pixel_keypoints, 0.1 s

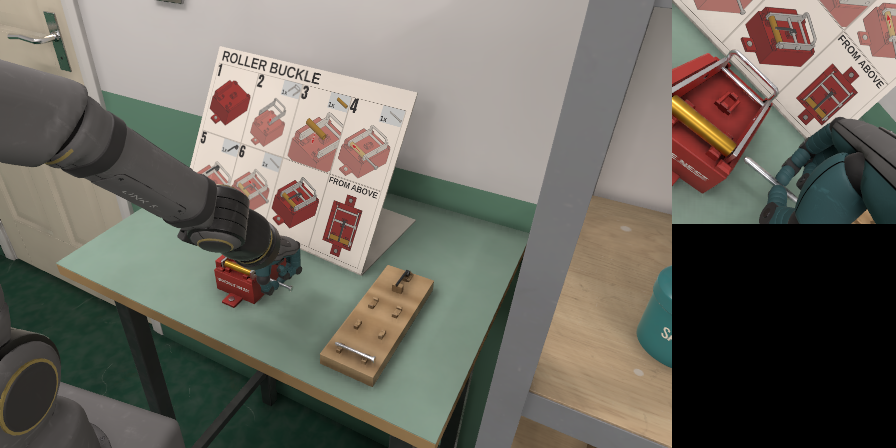R -82 93 794, -1 81 58, 59 -46 66, 0, tips 15 30 90, 16 44 92, 6 36 59. Base. Camera 573, 0 -82 -58

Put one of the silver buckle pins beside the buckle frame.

R439493502439596502447586502t500502499i500498499m500500500
